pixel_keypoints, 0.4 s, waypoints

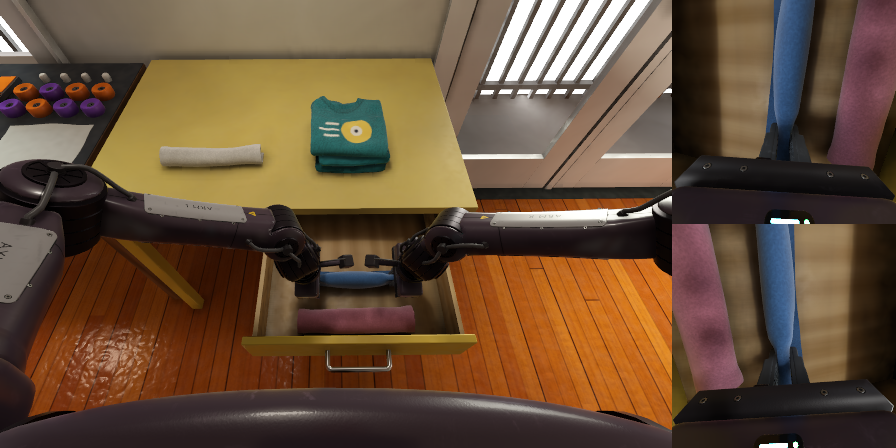R 142 133 782, -11 34 93, -2 -94 34, 14. L -51 135 780, 10 34 93, 1 94 -35, 14. Base. Head 0 56. Camera 1420, 0 -55 -83

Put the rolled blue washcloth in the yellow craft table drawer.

R572567500558602489557586491 L469569502478605489478588492
